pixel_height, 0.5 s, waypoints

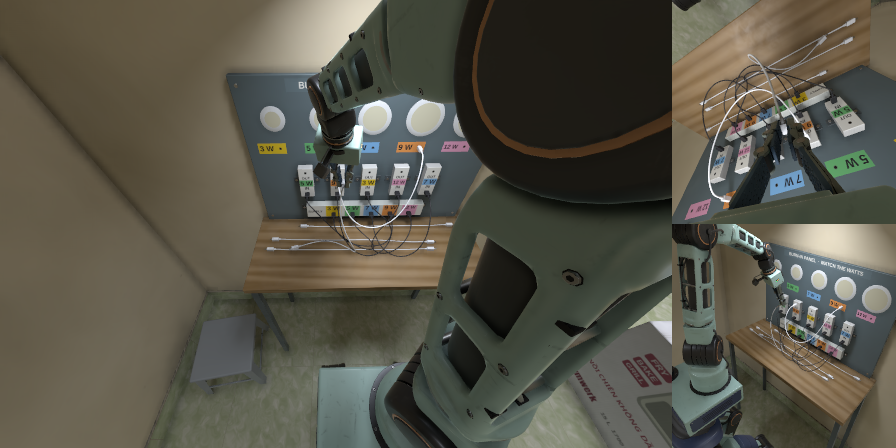R 20 370 520, 9 91 41, -98 0 20, 11. Base. Camera 684, 0 72 69, 100 0 0

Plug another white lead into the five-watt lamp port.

R327156339496480501489 B500500500
